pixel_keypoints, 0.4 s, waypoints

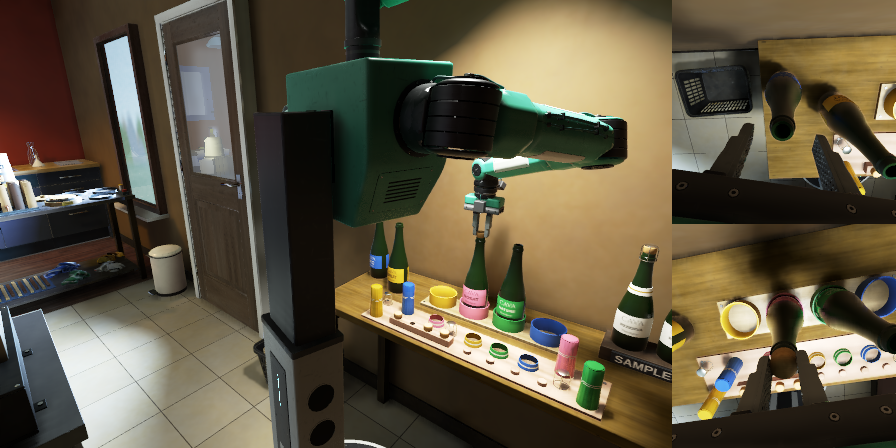R 474 27 1224, 3 95 31, 74 19 -64, 26. L 185 -70 1556, 2 96 30, 58 23 -78, 62. Base. Camera 700, -2 -95 -30

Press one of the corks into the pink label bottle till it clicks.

R647462502640514495646516508 L544431501550476501537471501 B500500500
